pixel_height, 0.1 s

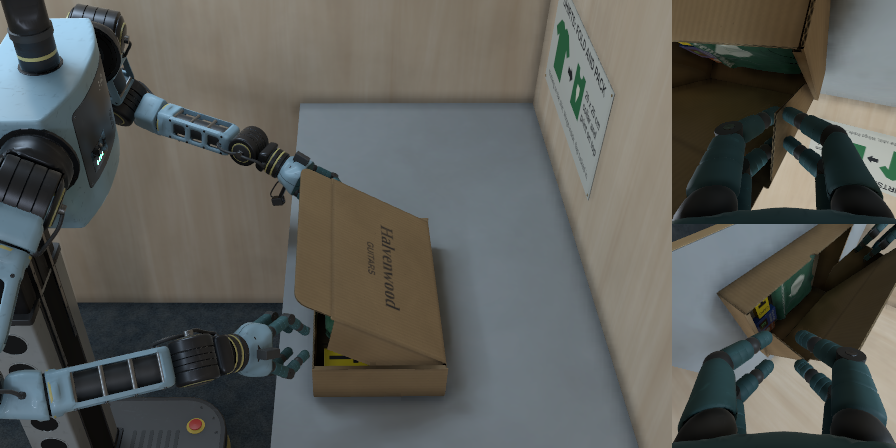R -83 1045 899, 62 51 59, 2 -77 64, 23, tips 19 -19 131, 19 20 131, -19 20 131, -19 -20 131. L -9 1079 1313, 85 36 -39, 33 23 92, 0, tips 18 5 131, 19 -9 131, -19 -8 131, -19 6 130. Base. Camera 1222, -1 66 75, 100 1 0

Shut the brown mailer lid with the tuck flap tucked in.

R293340183514502514502t500499500i500500500m500500500r500499500 L337199143500500500500t500493497i501520488m500519489r501491496 B500500500
